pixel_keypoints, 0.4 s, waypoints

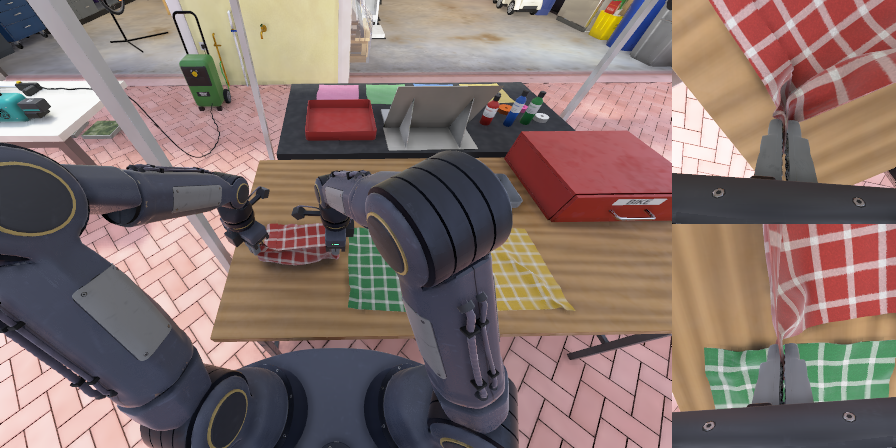R -1 69 682, 0 62 78, 0 -78 62, 2. L -223 69 681, 0 62 79, 82 44 -35, 3. Base. Head 0 52. Camera 693, 0 -62 -78

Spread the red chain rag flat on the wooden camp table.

R499529502499569505499562498 L405530501420568503416564498 B500500500
